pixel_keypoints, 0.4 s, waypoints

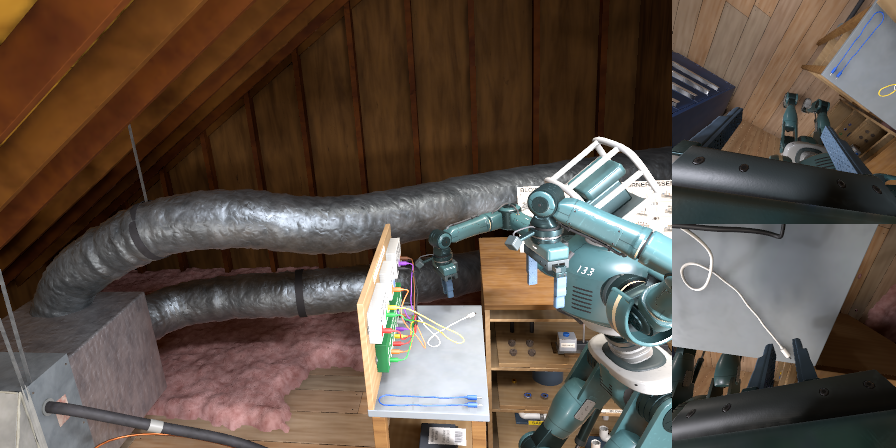R 402 244 2025, 21 92 33, -22 -29 93, 25. L 461 146 1248, 11 94 32, -14 -31 94, 110. Base. Camera 1038, -11 -94 -32

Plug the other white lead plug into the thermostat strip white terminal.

R616585499634621508626614506 L707522500 B500500500
